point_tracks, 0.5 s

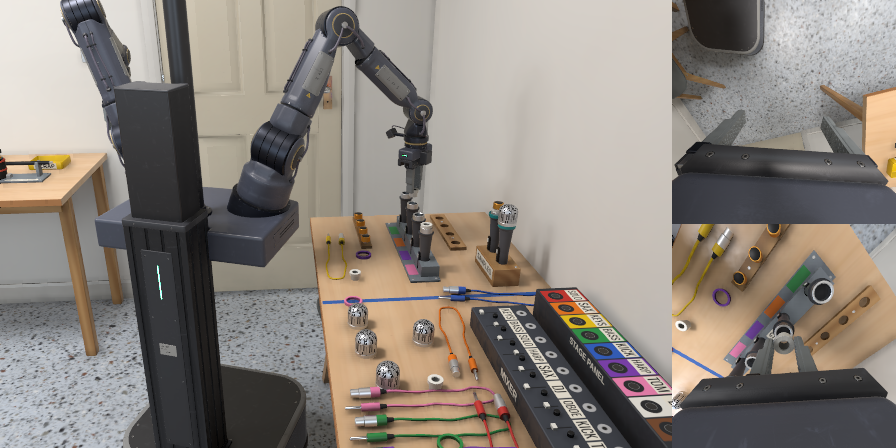R 223 -106 1703, 0 92 38, 61 -30 73, 29. L -681 -314 1919, 0 92 38, -96 -10 24, 110. Base. Camera 734, 0 -92 -38
0: (414.8, 145.5, 1.657)
1: (408.2, 188.4, 1.685)
2: (417.0, 184.0, 1.721)
10: (119.9, 88.7, 1.873)
11: (107.6, 124.9, 1.935)
12: (142.8, 127.3, 1.903)
base: (0.000, 0.000, 0.000)

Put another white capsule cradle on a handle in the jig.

0: (414.3, 149.6, 1.661)
1: (408.9, 191.7, 1.694)
2: (415.5, 188.4, 1.721)
10: (119.8, 88.7, 1.873)
11: (107.5, 124.9, 1.935)
12: (142.7, 127.3, 1.903)
